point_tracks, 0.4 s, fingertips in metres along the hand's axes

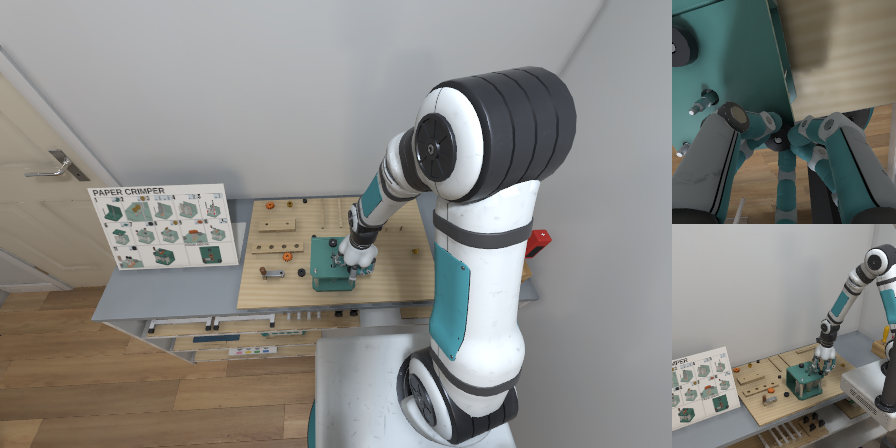R 54 129 849, -6 58 81, 40 76 -51, 21, tips 0 -17 145, 11 5 140, 5 16 145, -10 20 147, -11 -17 143. Base. Camera 905, 0 -59 -81
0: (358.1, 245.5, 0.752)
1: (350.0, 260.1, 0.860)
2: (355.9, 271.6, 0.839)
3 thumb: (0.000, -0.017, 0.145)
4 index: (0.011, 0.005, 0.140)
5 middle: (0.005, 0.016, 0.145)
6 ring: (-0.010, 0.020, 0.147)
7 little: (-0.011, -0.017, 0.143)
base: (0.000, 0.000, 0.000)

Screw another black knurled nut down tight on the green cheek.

0: (357.2, 245.8, 0.753)
1: (349.0, 259.9, 0.862)
2: (355.4, 272.2, 0.839)
3 thumb: (0.000, -0.019, 0.146)
4 index: (0.014, 0.006, 0.140)
5 middle: (0.005, 0.017, 0.145)
6 ring: (-0.011, 0.020, 0.147)
7 little: (-0.013, -0.018, 0.143)
